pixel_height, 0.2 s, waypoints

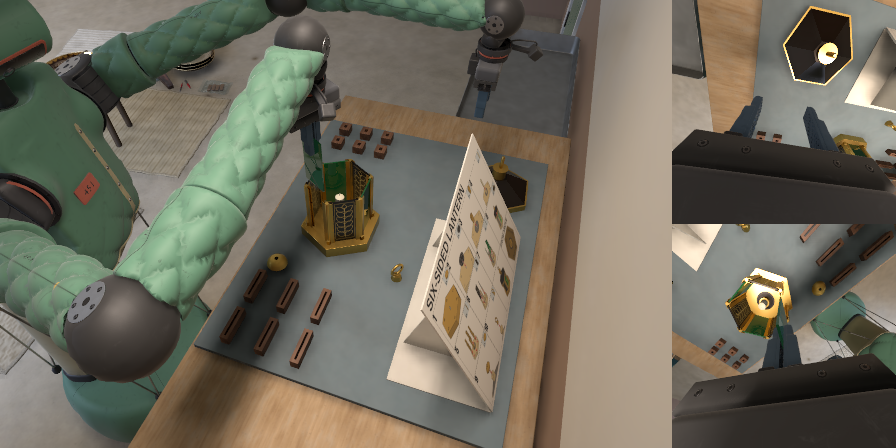R -67 627 746, 0 100 -1, -78 0 -63, 2. L 311 709 979, 0 100 0, -36 0 -93, 58. Base. Camera 918, -3 75 66, 100 3 0

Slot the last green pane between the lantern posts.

R312157264500501500498 L481103208 B500499500
